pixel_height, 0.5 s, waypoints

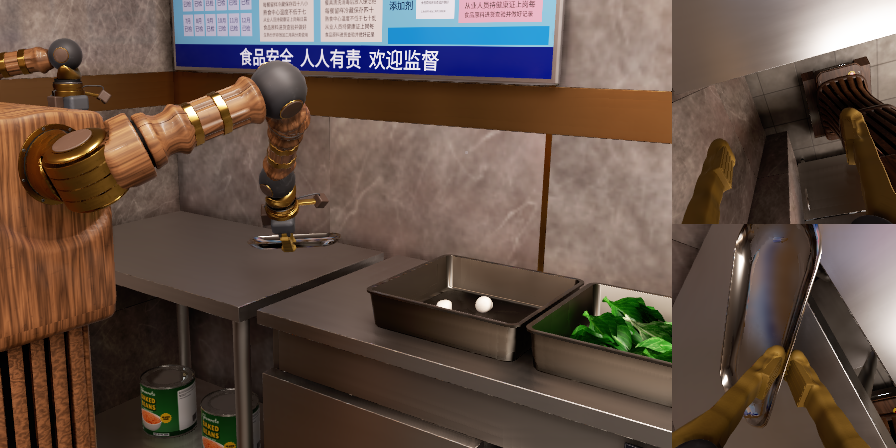R -104 441 1621, 6 79 61, 3 61 -79, 1. L -599 250 1744, 0 100 0, 79 0 -62, 100. Camera 536, 0 24 97, 100 0 0

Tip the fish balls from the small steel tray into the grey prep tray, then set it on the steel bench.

R255253051511497506499 L072148287
